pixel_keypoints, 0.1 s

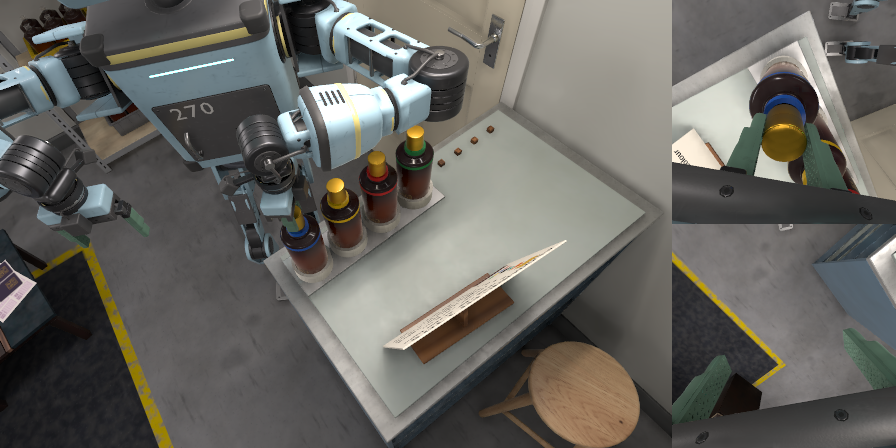R -424 21 791, 14 51 85, 98 -18 -5, 110. L -83 -14 811, 14 51 85, 7 -86 50, 35. Base. Camera 910, -14 -51 -85

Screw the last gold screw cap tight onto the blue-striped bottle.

L441434503460474499454504506 B500500500
